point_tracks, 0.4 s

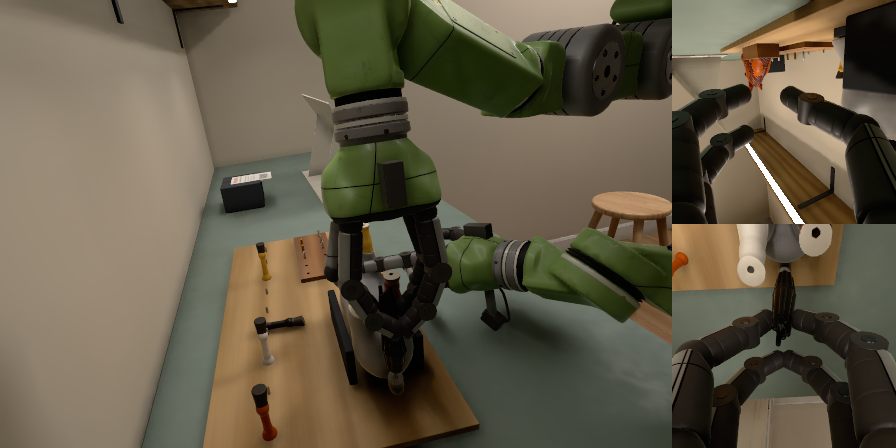R 51 78 344, 15 97 21, 98 -17 10, 9, tips 19 -13 146, 18 12 146, -18 4 146, -18 -6 146. L 111 45 588, -61 -2 79, -77 26 -58, 21, tips 18 4 145, 18 -33 147, -18 -33 146, -18 108 124. Base. Camera 359, -12 -92 -38
0: (376.6, 176.1, 0.319)
1: (377.7, 315.6, 0.342)
2: (409.3, 309.3, 0.345)
3: (0.019, -0.013, 0.146)
4: (0.018, 0.012, 0.146)
5: (-0.018, 0.004, 0.146)
6: (-0.018, -0.006, 0.146)
10: (482.2, 260.7, 0.493)
11: (400.2, 257.6, 0.576)
12: (418.3, 249.2, 0.600)
13: (0.018, 0.004, 0.145)
14: (0.018, -0.033, 0.147)
15: (-0.018, -0.033, 0.146)
16: (-0.018, 0.108, 0.124)
base: (0.000, 0.000, 0.000)

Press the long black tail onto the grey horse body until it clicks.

0: (375.0, 185.0, 0.322)
1: (381.1, 321.6, 0.346)
2: (403.0, 317.2, 0.348)
3: (0.019, 0.008, 0.135)
4: (0.016, -0.020, 0.128)
5: (-0.018, -0.027, 0.126)
6: (-0.018, 0.023, 0.127)
10: (482.5, 269.2, 0.496)
11: (402.0, 266.0, 0.581)
12: (420.1, 255.4, 0.604)
13: (0.018, 0.005, 0.145)
15: (-0.018, -0.033, 0.147)
16: (-0.018, 0.106, 0.125)
